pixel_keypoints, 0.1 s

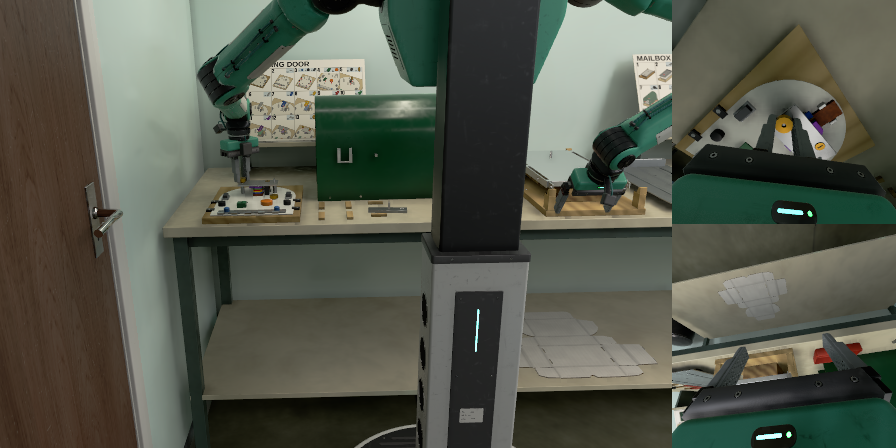R 595 -41 1454, 0 58 82, -100 2 -1, 110. L -291 -144 1864, 2 95 32, 75 -22 62, 23. Base. Camera 532, -1 -95 -32

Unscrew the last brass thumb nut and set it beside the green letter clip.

R762426500 L403372500408428501403431499 B500500500
